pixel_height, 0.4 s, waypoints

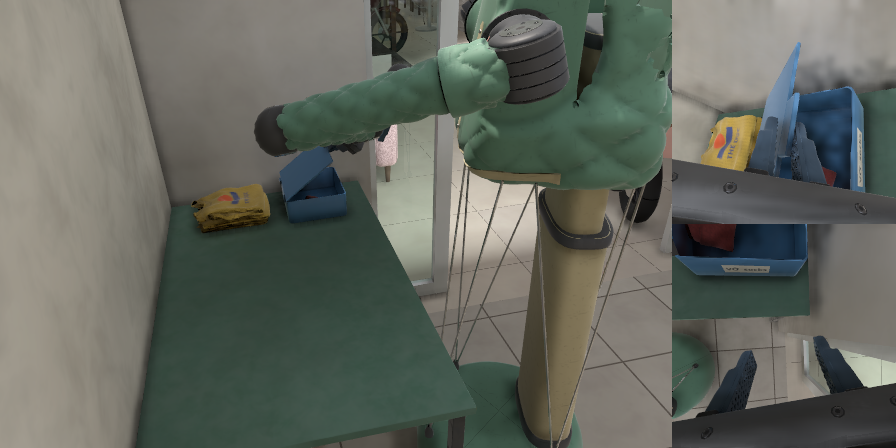R 96 700 1812, -37 92 11, -34 -24 91, 60. L -71 707 1732, -64 51 58, 69 72 13, 15. Base. Camera 923, -3 50 86, 100 7 0

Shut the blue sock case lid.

R376132223 L336155178497500519500 B500500500
